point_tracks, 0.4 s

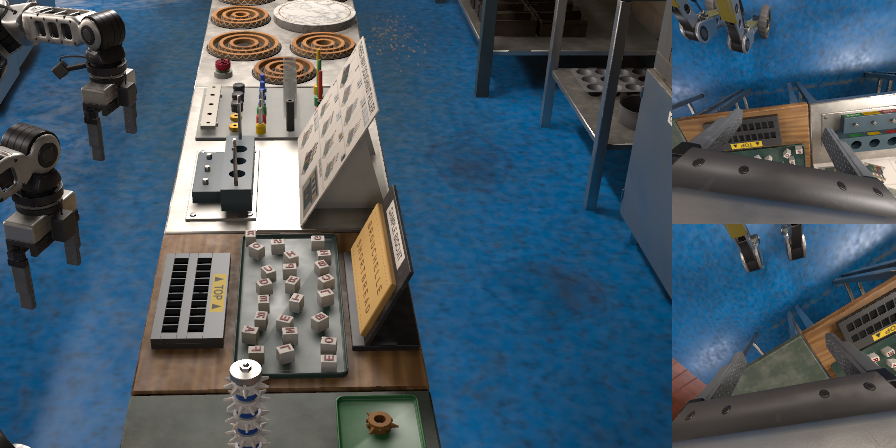R -415 78 1410, -2 86 51, 31 -48 82, 110. L -404 -154 1770, -1 86 51, 31 -48 82, 110. Base. Camera 1020, 2 -86 -51
0: (38.8, 205.1, 1.349)
1: (24.8, 301.2, 1.357)
2: (73.9, 254.4, 1.464)
10: (107.2, 77.3, 1.709)
11: (131.1, 124.7, 1.823)
12: (96.0, 153.9, 1.716)
base: (0.000, 0.000, 0.000)

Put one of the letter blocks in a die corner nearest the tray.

base: (0.005, 0.000, -0.021)
